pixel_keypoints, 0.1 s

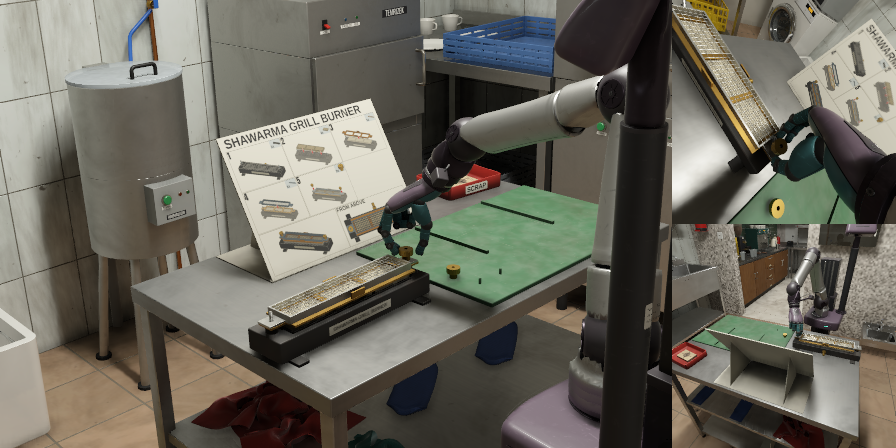R 131 44 1709, 6 93 36, -94 -6 33, 30, tips 15 24 124, 23 68 125, 6 70 125, -10 40 66, -21 39 59. Base. Camera 751, -5 -93 -36

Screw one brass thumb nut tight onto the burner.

R567441499582529509555536490t499499500i501503500m500500500r500500499l500500500 B500500500
